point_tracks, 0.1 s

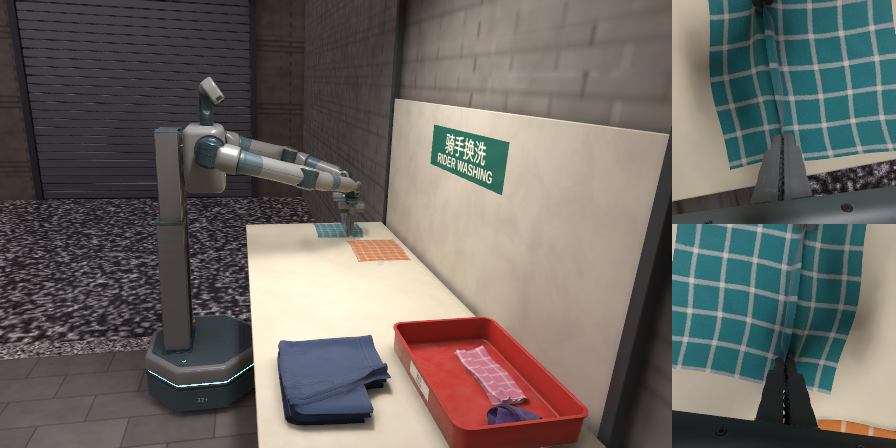R 71 43 2472, -5 91 40, 99 -1 14, 3. L 44 -12 2653, -2 98 17, -99 1 -15, 3. Base. Camera 775, 4 -96 -29
0: (349.9, 210.2, 2.424)
1: (346.3, 231.3, 2.470)
2: (350.6, 231.3, 2.474)
10: (343.3, 199.8, 2.632)
11: (340.9, 220.9, 2.651)
12: (344.8, 220.9, 2.655)
base: (0.000, 0.000, 0.000)

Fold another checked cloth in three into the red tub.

0: (350.4, 202.0, 2.410)
1: (346.7, 223.4, 2.456)
2: (350.7, 223.4, 2.460)
10: (343.2, 192.1, 2.620)
11: (340.5, 213.4, 2.639)
12: (344.8, 213.4, 2.642)
